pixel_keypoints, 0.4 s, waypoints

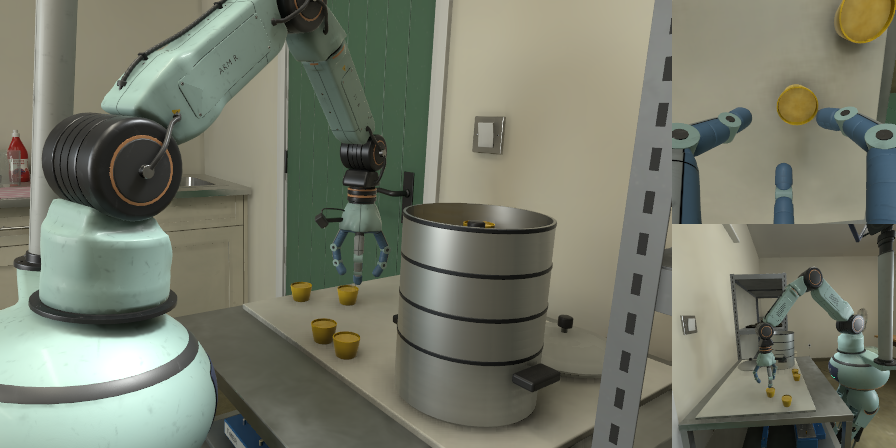R 48 101 1091, -3 98 19, 9 -18 98, 67, tips 0 -41 147, 35 21 147, -36 21 147. Base. Camera 394, 3 -98 -19

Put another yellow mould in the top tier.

R521495512516586510520568514t500499500i500500500m500500500 B500500500
